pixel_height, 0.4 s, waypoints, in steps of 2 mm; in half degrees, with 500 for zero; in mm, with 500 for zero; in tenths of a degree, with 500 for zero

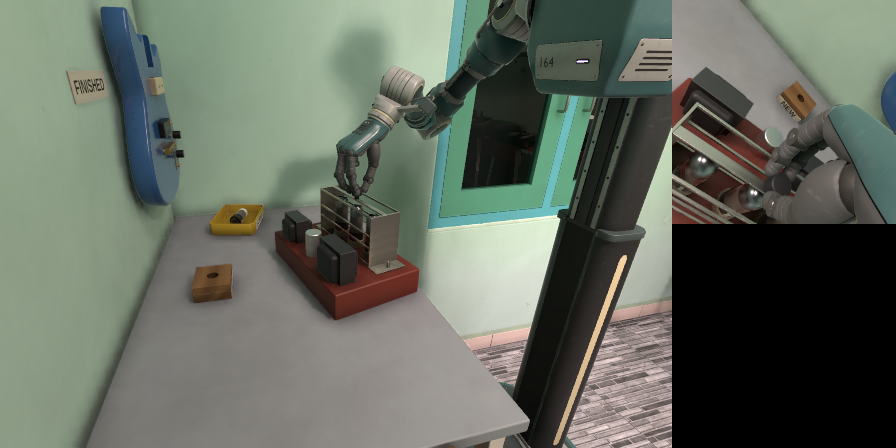R 47 230 717, -3 100 1, -86 -2 -51, 13, tips 15 31 124, 25 55 125, 6 61 125, -10 42 56, -22 42 51. Base. Camera 1220, 0 40 92, 100 0 0

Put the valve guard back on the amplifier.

R357186496500500500506t500497500i500504500m500504500r500500500l501499500 B500500500
